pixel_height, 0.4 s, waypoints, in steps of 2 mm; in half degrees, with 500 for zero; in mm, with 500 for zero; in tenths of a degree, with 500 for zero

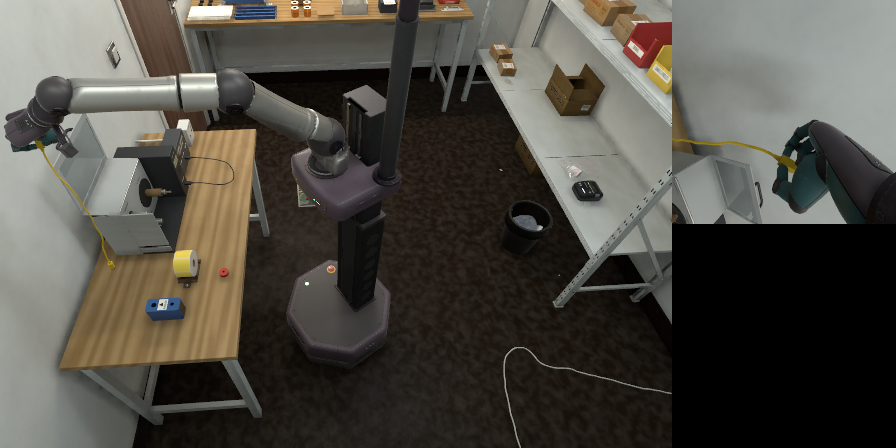R -725 658 787, -28 78 55, -89 0 -46, 3, tips 18 34 106, 19 58 108, 7 45 63, -10 43 56, -22 42 51. Base. Camera 2115, 0 77 63, 100 0 0

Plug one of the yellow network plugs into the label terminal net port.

R040144728500500500497t500503498i501496498m500500500r500499500l500500500 B499500500
